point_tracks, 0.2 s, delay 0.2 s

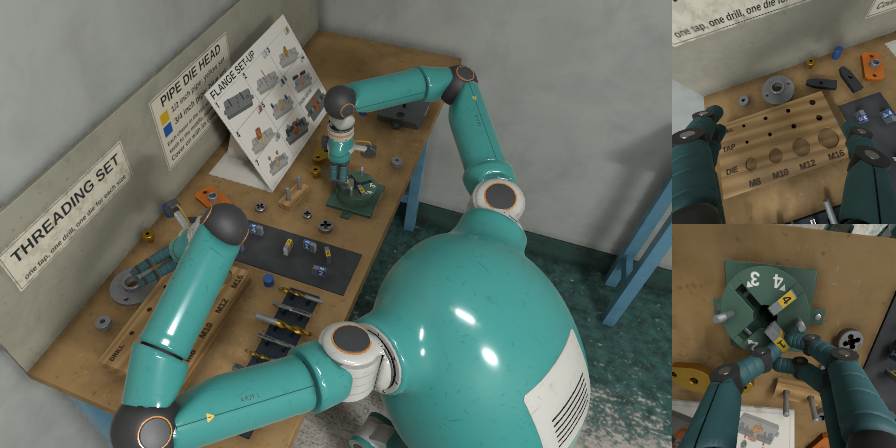R 15 -106 1328, 2 67 74, -22 73 -65, 0, tips 0 -10 145, 12 9 145, -12 -6 134. L -301 59 1001, -56 24 79, 66 -45 60, 126, tips 0 75 145, 12 -74 147, -12 -74 147. Base. Camera 980, 0 -67 -74
0: (340.1, 142.6, 1.238)
1: (341.8, 177.6, 1.334)
2: (340.1, 183.1, 1.321)
3: (0.000, -0.010, 0.145)
4: (0.012, 0.009, 0.145)
5: (-0.012, -0.006, 0.134)
10: (196.9, 241.1, 0.906)
11: (205.4, 236.5, 1.045)
12: (139.8, 274.7, 0.957)
13: (0.000, 0.075, 0.145)
14: (0.012, -0.074, 0.147)
15: (-0.012, -0.074, 0.147)
base: (0.000, 0.000, 0.000)

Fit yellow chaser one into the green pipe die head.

0: (339.6, 145.7, 1.244)
1: (341.3, 180.3, 1.340)
2: (339.6, 185.7, 1.327)
3: (0.000, 0.001, 0.140)
4: (0.012, 0.002, 0.142)
5: (-0.012, -0.008, 0.133)
10: (197.0, 241.1, 0.906)
11: (205.4, 236.5, 1.045)
12: (139.8, 274.6, 0.957)
